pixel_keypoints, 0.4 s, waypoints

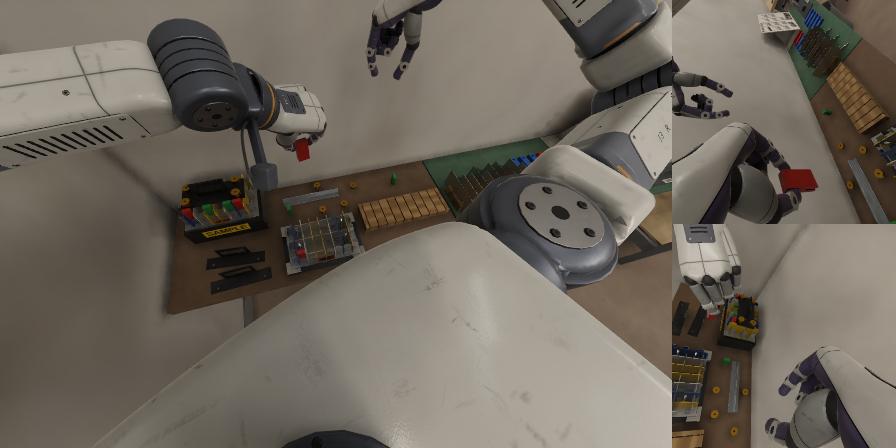R 99 -302 440, 0 49 87, -97 -22 12, 16, tips 15 25 125, 15 69 126, 7 43 74, -10 40 66, -21 40 59. L -68 -156 432, -19 5 98, -90 39 -19, 9, tips 16 -30 124, 16 -64 125, 6 -45 63, -10 -43 56, -22 -41 51. Base. Head -38 61. Camera 733, 0 -49 -87

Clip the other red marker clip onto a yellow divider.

R565143501556271501541268500t500500500i500500500m500500500r500500499l500500500 L501448827490465753497462746t501489497i501510497m500500500r500500500l501501501
